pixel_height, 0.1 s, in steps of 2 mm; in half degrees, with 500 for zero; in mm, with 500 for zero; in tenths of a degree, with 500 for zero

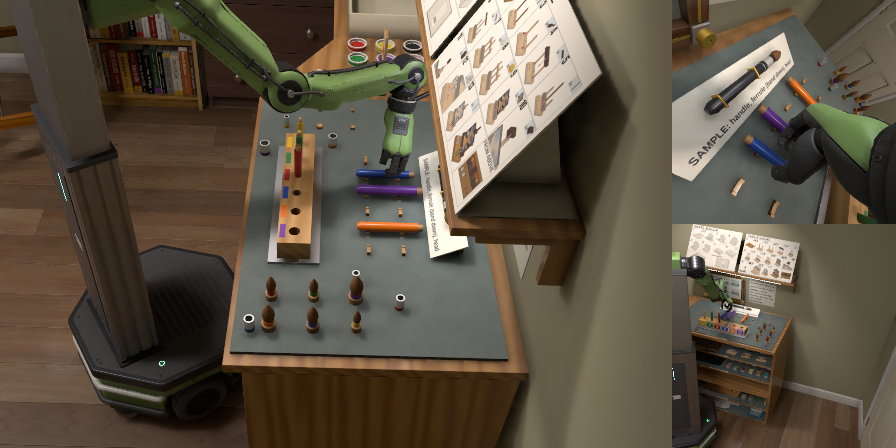R 172 1086 1318, -17 95 26, 0 26 -96, 31, tips 14 24 125, 23 69 125, 6 70 126, -10 40 66. Base. Camera 1972, 3 70 71, 100 -4 0

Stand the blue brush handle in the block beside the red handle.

R390166435501500500499t501501500i500500500r500500500
